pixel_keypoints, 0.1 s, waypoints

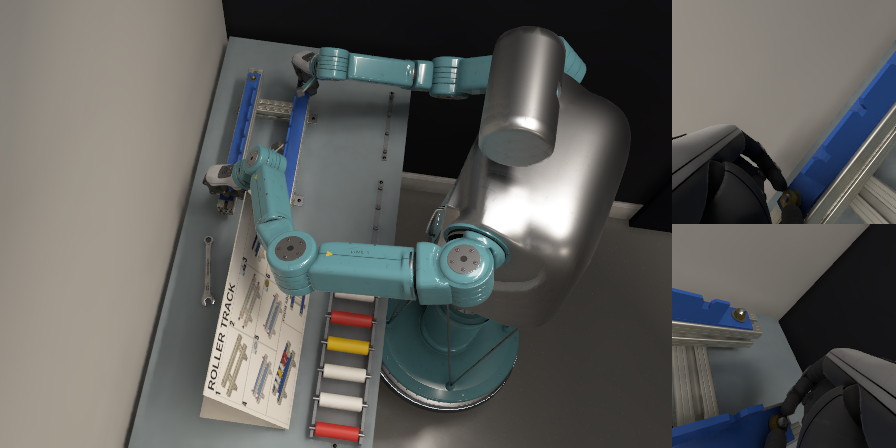R -78 -353 1819, -4 42 91, -48 -80 35, 9, tips 18 29 107, 18 62 108, 7 45 63. L -256 -68 1676, -7 49 87, 96 26 -7, 9, tips 18 -29 107, 18 -62 107, 6 -44 64. Base. Camera 2365, 4 -42 -91

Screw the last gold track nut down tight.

R467246500474296501462285499t500501500i500501500m500499506 L384417498397452502382456498t499499500i499499500m500500505 B500500500
